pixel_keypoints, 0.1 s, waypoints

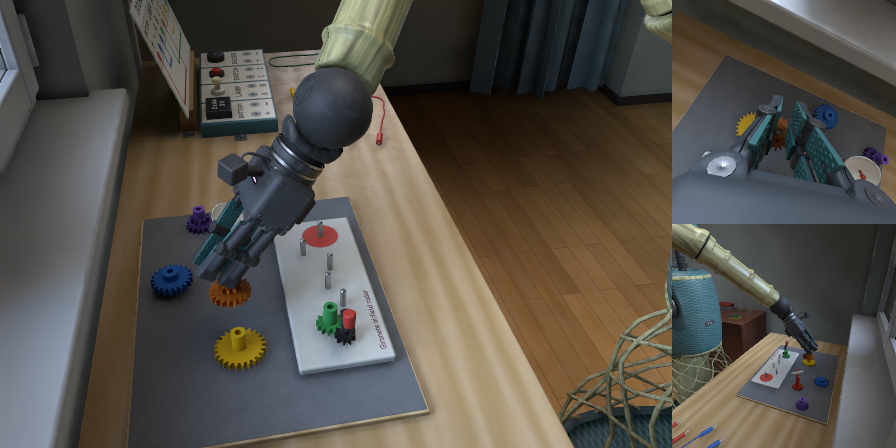R -139 47 761, -59 75 31, -34 -57 75, 16. Camera 619, 0 -80 -61

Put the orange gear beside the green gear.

R533416518481544516472524509
